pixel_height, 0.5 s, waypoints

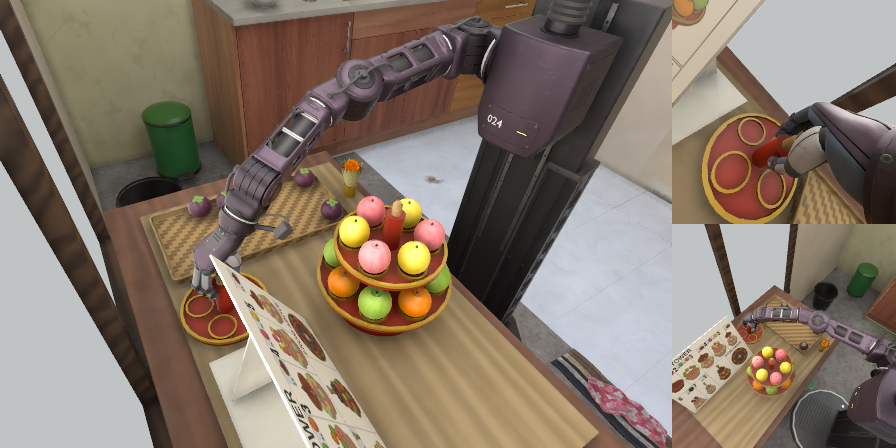R -166 581 463, 0 100 0, -76 0 -65, 26, tips 13 20 104, 20 57 105, 5 59 105, -9 34 54, -18 33 49. Base. Camera 659, 4 67 74, 100 -6 0

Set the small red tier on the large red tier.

R219270113500499500485t501512497i499495499m500494498r500500497l500500496 B500500500
